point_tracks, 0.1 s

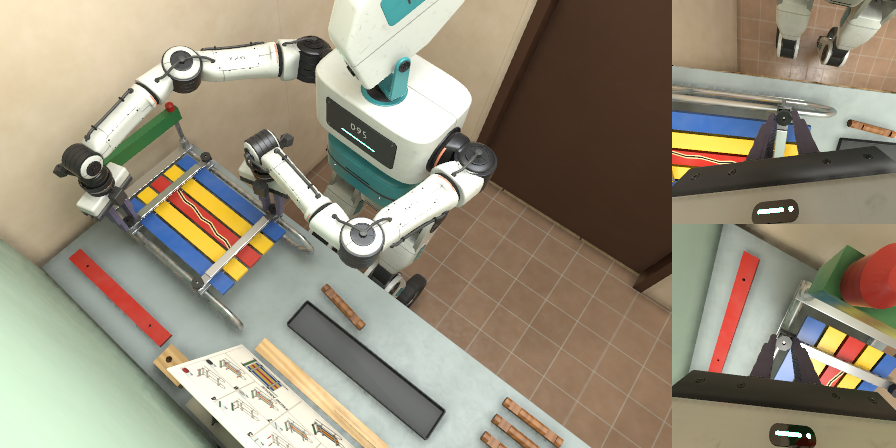R -535 -9 1252, -1 47 88, 39 -81 44, 28. L -163 -43 1275, -2 47 88, 91 37 -18, 29. Base. Camera 1255, 2 -47 -88
0: (107.9, 194.9, 1.146)
1: (120.9, 226.9, 1.241)
2: (131.7, 212.0, 1.262)
10: (267.7, 181.3, 1.169)
11: (280.8, 210.0, 1.271)
12: (264.2, 203.1, 1.279)
base: (0.000, 0.000, 0.000)

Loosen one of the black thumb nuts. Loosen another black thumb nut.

0: (107.8, 195.0, 1.146)
1: (125.4, 225.9, 1.243)
2: (127.2, 213.1, 1.260)
10: (267.5, 181.0, 1.170)
11: (280.0, 205.9, 1.276)
12: (264.7, 206.5, 1.275)
